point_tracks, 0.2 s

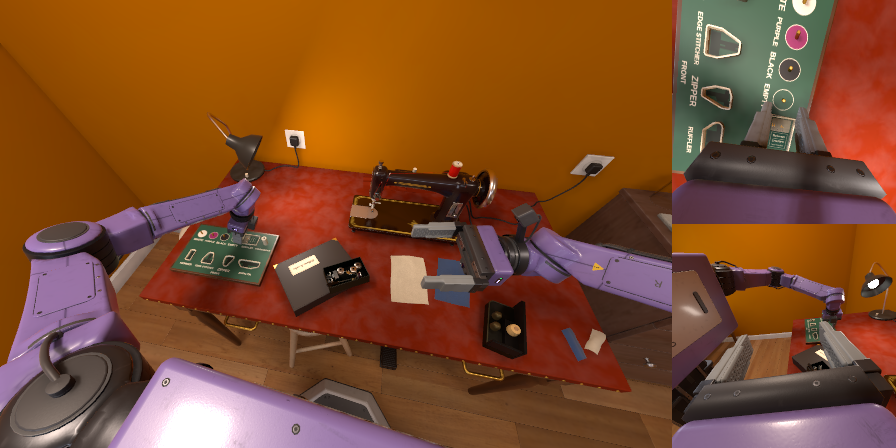R 155 54 423, -100 1 8, 4 -78 63, 94. L -323 38 814, -34 55 77, 14 -77 62, 34. Base. Camera 694, 0 -63 -78
0: (494.8, 253.6, 0.414)
1: (429.6, 284.0, 0.388)
2: (417.5, 228.0, 0.459)
10: (240.8, 213.6, 0.722)
11: (242.5, 227.8, 0.831)
12: (236.3, 240.7, 0.797)
base: (0.000, 0.000, 0.000)

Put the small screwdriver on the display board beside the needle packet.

0: (494.8, 253.6, 0.414)
1: (429.7, 284.0, 0.388)
2: (417.5, 228.0, 0.459)
10: (238.4, 208.6, 0.704)
11: (240.5, 223.8, 0.813)
12: (234.1, 236.8, 0.779)
